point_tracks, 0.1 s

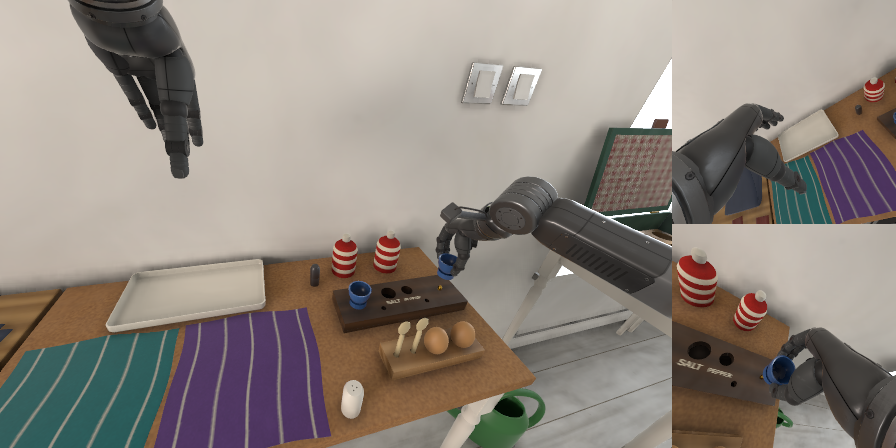R 255 85 603, -6 86 51, -7 -51 86, 40, tips 15 17 124, 24 72 126, 7 73 125, -10 43 56, -22 41 51. L -173 -86 310, -7 86 51, 32 50 -80, 96, tips 15 12 123, 21 -106 124, 4 -106 125, -13 -107 122, -28 -104 102. Base. Head -19 19. Camera 479, 7 -86 -51
0: (464.6, 213.9, 0.542)
1: (454.1, 269.3, 0.578)
2: (442.5, 252.3, 0.629)
3: (0.015, 0.017, 0.124)
4: (0.024, 0.072, 0.126)
5: (0.007, 0.073, 0.125)
6: (-0.010, 0.043, 0.056)
7: (-0.022, 0.041, 0.051)
10: (157.7, 19.5, 0.248)
11: (178.3, 165.1, 0.263)
12: (191.1, 136.4, 0.356)
13: (0.015, 0.012, 0.123)
14: (0.021, -0.106, 0.124)
15: (0.004, -0.106, 0.125)
16: (-0.013, -0.107, 0.122)
17: (-0.028, -0.104, 0.102)
base: (0.000, 0.000, 0.000)
head: (-0.336, 0.340)

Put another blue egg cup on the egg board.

0: (460.7, 223.4, 0.555)
1: (449.2, 274.8, 0.597)
2: (440.8, 261.7, 0.636)
3: (0.016, 0.032, 0.122)
4: (0.023, 0.065, 0.124)
5: (0.006, 0.065, 0.123)
6: (-0.011, 0.043, 0.056)
7: (-0.021, 0.041, 0.051)
10: (157.8, 19.5, 0.248)
11: (178.4, 165.1, 0.263)
12: (191.2, 136.4, 0.356)
